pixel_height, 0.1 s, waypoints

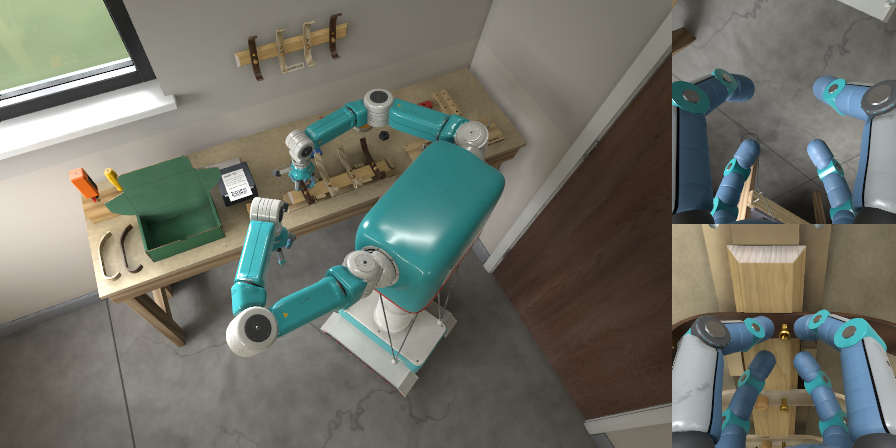R -97 1305 878, -1 100 -1, 37 1 93, 24, tips 0 -18 123, 18 0 123, 0 19 123, -18 0 124. L -155 1158 551, 0 100 0, 90 0 44, 56, tips 0 34 123, 35 0 123, 0 -35 123, -34 0 123. Base. Camera 1363, 1 88 48, 100 -1 0

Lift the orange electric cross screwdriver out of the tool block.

R302176097500501499499t500500500i500500500m500500500r500500500 L275250205500500500499t500499499i501500500m500500500r500500500 B499500500
